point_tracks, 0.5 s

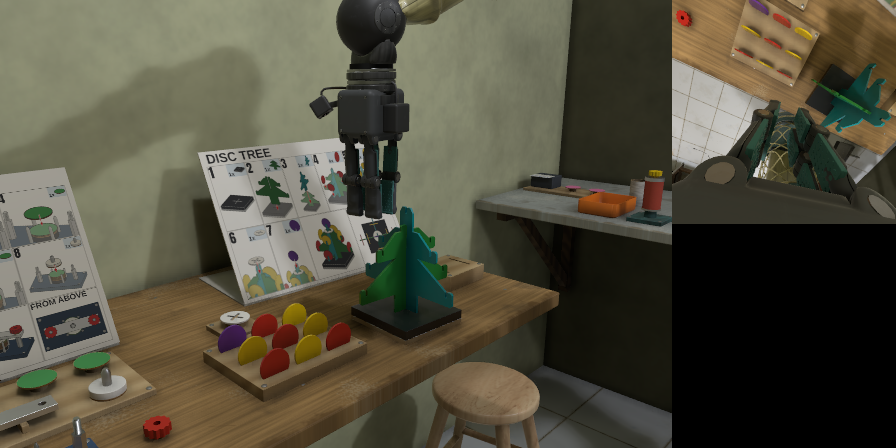R 48 -31 787, 2 97 24, 62 -20 76, 22. Camera 411, -2 -97 -25
0: (370.4, 109.8, 0.758)
1: (361.7, 203.0, 0.771)
2: (379.4, 197.6, 0.803)

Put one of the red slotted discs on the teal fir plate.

0: (354.9, 156.0, 0.781)
1: (354.3, 246.4, 0.791)
2: (357.8, 238.1, 0.831)
